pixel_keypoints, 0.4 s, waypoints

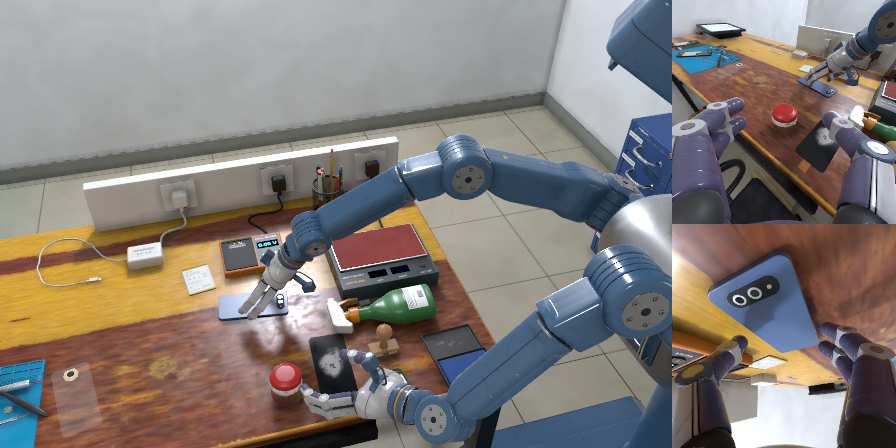R -175 159 1415, -54 59 60, -24 57 -78, 80, tips 0 -50 146, 12 48 147, -12 47 147. L -13 259 1109, -75 -13 65, 61 -51 61, 86, tips 0 52 146, 12 -51 147, -12 -51 147. Camera 1061, -1 -77 -64

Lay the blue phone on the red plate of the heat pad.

R443550503425580502416631496t500496499i500505499m500505499 L547754500511693501471756498t500500500i500500500m500500500
